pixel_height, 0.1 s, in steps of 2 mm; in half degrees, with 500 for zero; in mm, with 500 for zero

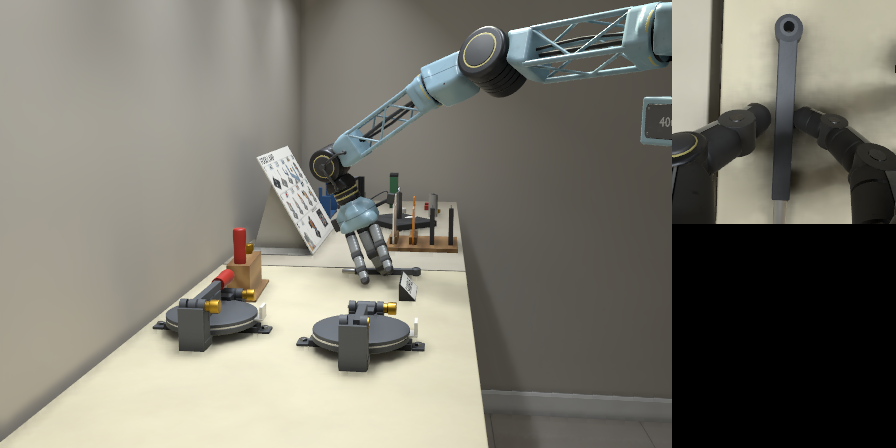R 112 421 1832, 45 89 -5, -13 1 -99, 18, tips 0 -23 176, 30 122 160, 0 18 178, -30 122 160. Camera 1345, 0 17 99, 100 0 0

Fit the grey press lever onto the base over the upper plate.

R382266460499500500495t500506500i500503497m500500500r500503497
